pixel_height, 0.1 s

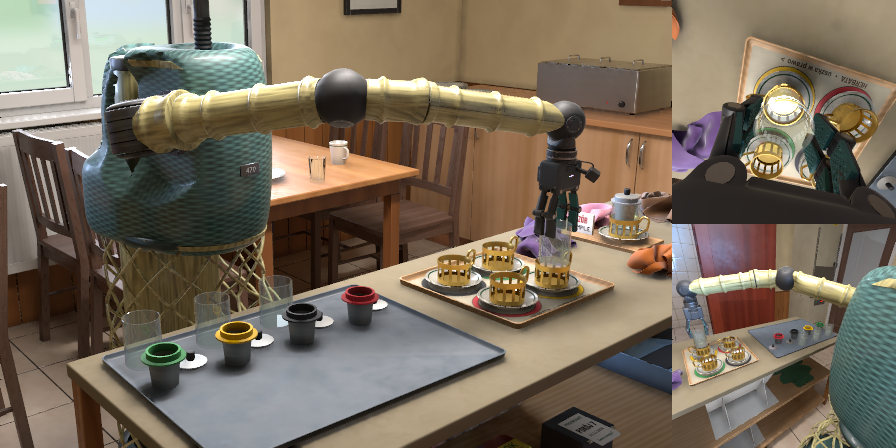R 480 522 1725, -1 100 0, -78 -1 -63, 65. Base. Camera 669, 0 29 96, 100 1 0

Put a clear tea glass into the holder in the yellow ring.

R554235123500500500496 B500500500
